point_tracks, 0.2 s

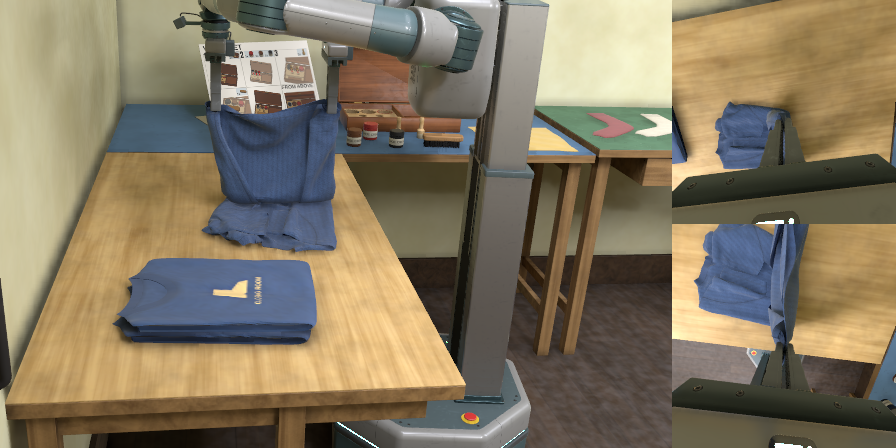R -12 -291 1970, -5 93 37, -14 -38 92, 7. L -295 -292 1928, -5 93 37, -14 -37 92, 4. Base. Camera 710, 5 -93 -37
0: (332.8, 58.9, 1.926)
1: (331.0, 108.2, 1.958)
2: (329.6, 105.7, 1.982)
10: (214.6, 55.0, 1.884)
11: (214.8, 103.1, 1.939)
12: (214.8, 105.4, 1.917)
base: (0.000, 0.000, 0.000)

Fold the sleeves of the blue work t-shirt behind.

0: (333.0, 60.5, 1.904)
1: (331.5, 110.3, 1.937)
2: (329.5, 107.7, 1.961)
10: (213.3, 57.9, 1.848)
11: (213.3, 106.7, 1.904)
12: (213.8, 109.2, 1.880)
base: (-0.002, -0.003, -0.035)
